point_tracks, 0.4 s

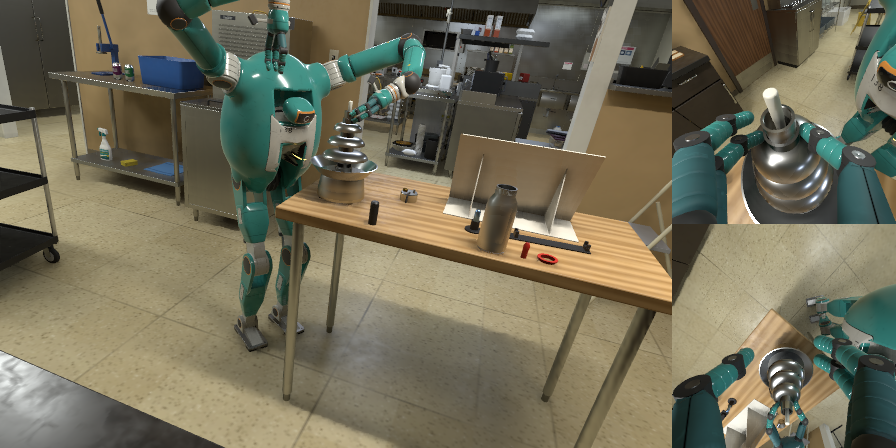R -172 -455 1217, -10 91 40, -40 -40 82, 66, tips 0 -42 145, 12 40 146, -12 41 147. L 49 -349 1374, -84 52 -13, -28 -22 93, 43, tips 0 25 146, 12 -41 147, -12 -29 146. Base. Camera 1336, 10 -91 -40
0: (277.3, 19.8, 1.169)
1: (279.8, 67.1, 1.182)
2: (271.3, 64.3, 1.252)
3: (0.000, -0.042, 0.145)
4: (0.012, 0.040, 0.146)
5: (-0.012, 0.041, 0.147)
10: (380.4, 98.5, 1.390)
11: (346.9, 116.2, 1.403)
12: (353.0, 116.0, 1.345)
13: (0.000, 0.025, 0.146)
14: (0.012, -0.041, 0.147)
15: (-0.012, -0.029, 0.146)
base: (0.000, 0.000, 0.000)

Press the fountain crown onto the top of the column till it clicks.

0: (277.2, 19.7, 1.169)
1: (279.8, 66.9, 1.182)
2: (271.3, 64.2, 1.252)
3: (0.000, -0.043, 0.145)
4: (0.012, 0.042, 0.146)
10: (380.4, 98.6, 1.390)
11: (345.4, 116.4, 1.419)
12: (354.7, 116.0, 1.329)
13: (0.000, 0.048, 0.145)
14: (0.012, -0.058, 0.147)
15: (-0.012, -0.047, 0.147)
